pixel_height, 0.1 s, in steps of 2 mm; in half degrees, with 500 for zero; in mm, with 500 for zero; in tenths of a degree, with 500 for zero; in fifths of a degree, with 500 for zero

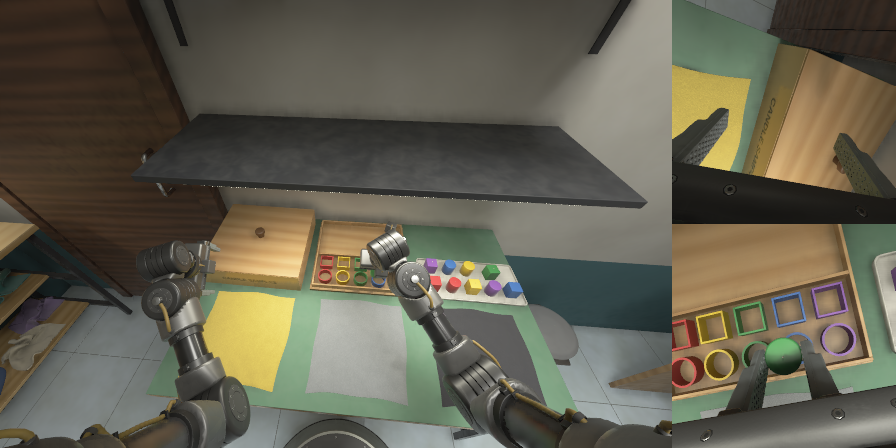R 124 636 436, 4 91 41, 100 -1 -9, 35. L -355 613 409, 0 88 48, 0 -48 88, 110. Base. Head 0 46. Camera 1515, 0 72 70, 100 0 0

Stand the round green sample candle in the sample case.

R365266436500500501495 L212269451 B500500500 E500500
